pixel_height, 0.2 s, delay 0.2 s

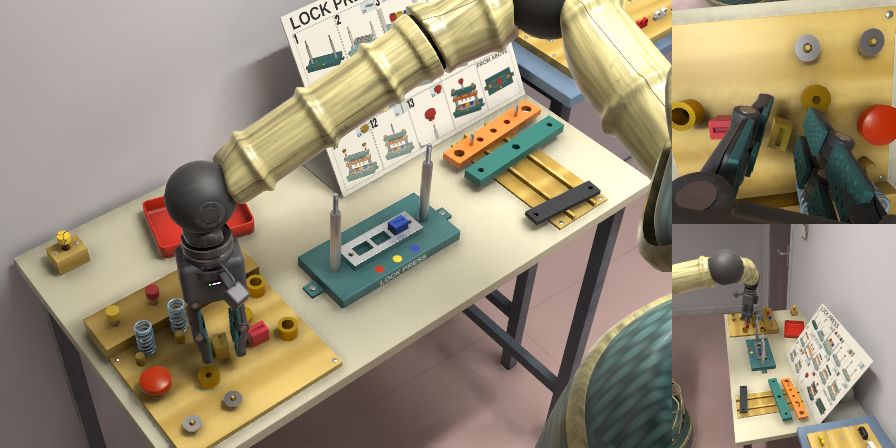R -152 1064 840, 4 99 -15, -96 -1 -27, 32. Base. Camera 1117, 0 71 70, 100 0 0

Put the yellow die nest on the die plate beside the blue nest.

R220340046500500500478 B500500500
